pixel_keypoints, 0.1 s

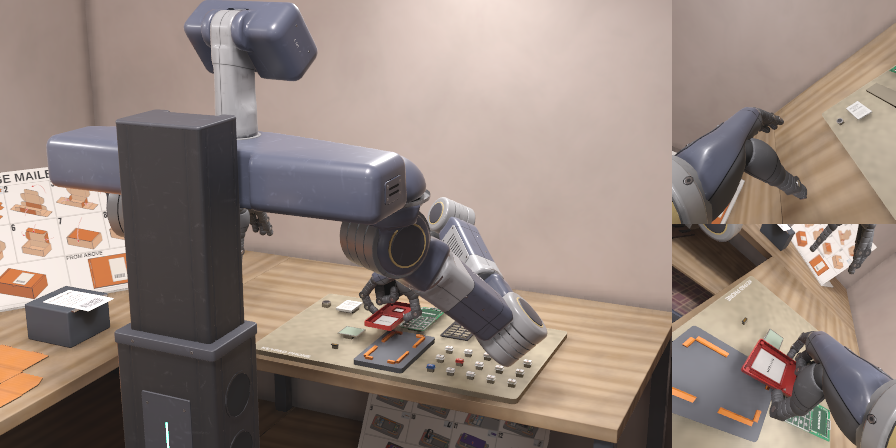R 105 180 1952, 1 96 28, -88 -12 46, 35, tips 15 13 112, 15 80 111, 6 45 64, -10 42 58, -22 42 52. L -166 41 2036, 13 86 49, -43 49 -76, 96, tips 15 12 123, 21 -106 124, 4 -106 125, -13 -107 122, -28 -104 102. Base. Camera 760, -2 -96 -28

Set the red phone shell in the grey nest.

R554561479564653482546648478t500504500i501496499m500500500r500499500l500500500 L406450500402552500430508500 B500500500
